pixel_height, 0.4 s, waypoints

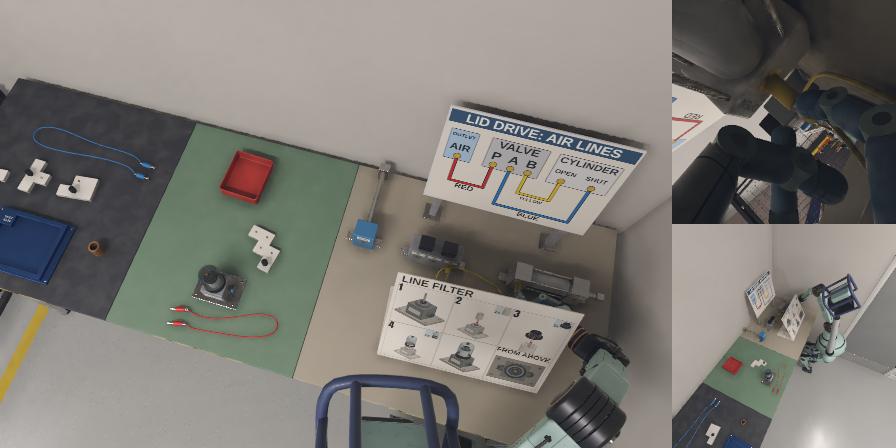R 492 1349 353, -55 38 75, -72 24 -65, 26, tips 0 28 102, 15 9 146, -15 8 146. Base. Camera 1408, 0 92 38, 100 0 0

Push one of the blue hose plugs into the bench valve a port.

R550262200476500499501t500500500i500500500m500500500 B500500500
